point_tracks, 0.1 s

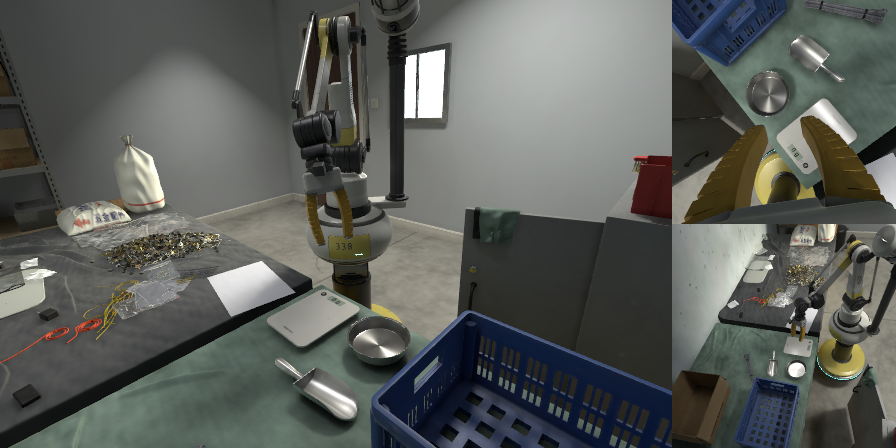R -3 38 781, 20 98 9, -96 22 -18, 49. Camera 565, -6 -94 -34
0: (323.4, 189.5, 0.771)
1: (347.5, 235.7, 0.788)
2: (319.9, 242.2, 0.775)

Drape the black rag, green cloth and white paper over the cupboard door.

0: (308.3, 192.9, 0.782)
1: (329.2, 239.9, 0.797)
2: (301.9, 243.9, 0.794)
